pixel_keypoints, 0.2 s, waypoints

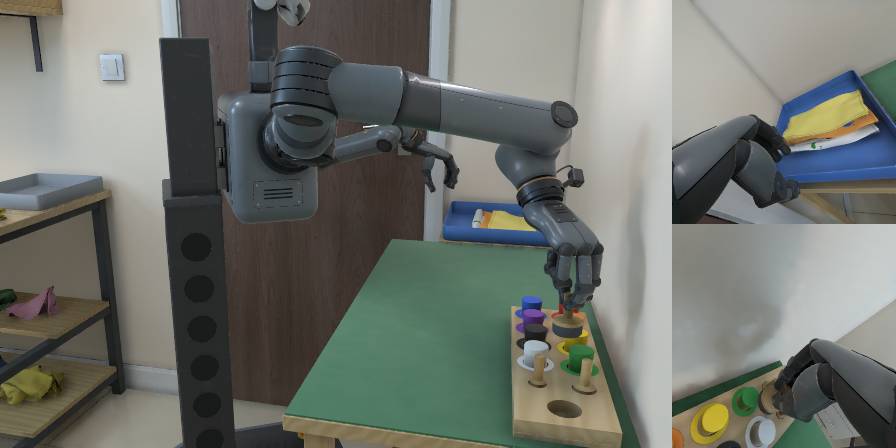R 328 102 862, 1 98 20, 27 19 -94, 5, tips 17 35 123, 24 54 124, 6 58 124, -13 41 59. L 292 -108 1710, 17 94 29, -96 23 -17, 37, tips 17 -20 124, 26 -73 125, 6 -73 125, -15 -73 121. Base. Camera 1220, -1 -97 -26

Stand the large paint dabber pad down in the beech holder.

R739493454729620453738627456t500503499i500499500m500498499r500500500 L598377500593444500614437501t500500500i500500500m500500500r500500500 B500500500
